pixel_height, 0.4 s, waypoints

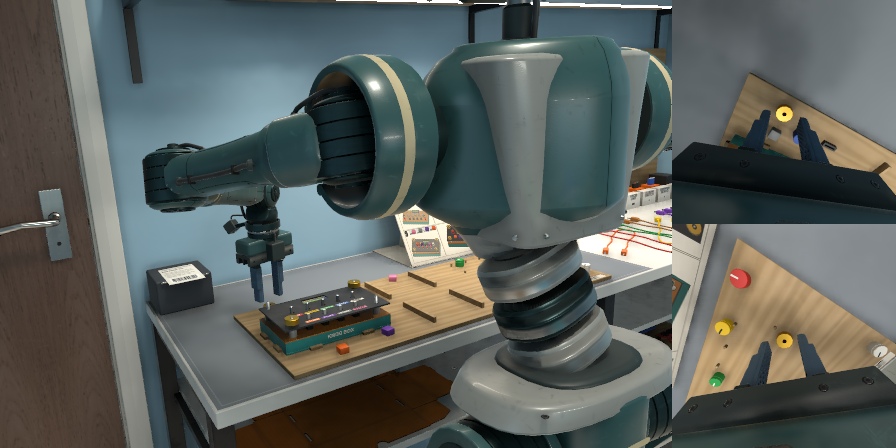R 429 396 1306, 0 100 1, 95 0 -31, 38. L -161 398 1073, 0 100 0, 70 0 71, 38. Base. Camera 448, -1 24 97, 100 6 0

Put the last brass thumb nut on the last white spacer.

R520244051 L268301028500494500500 B500500500
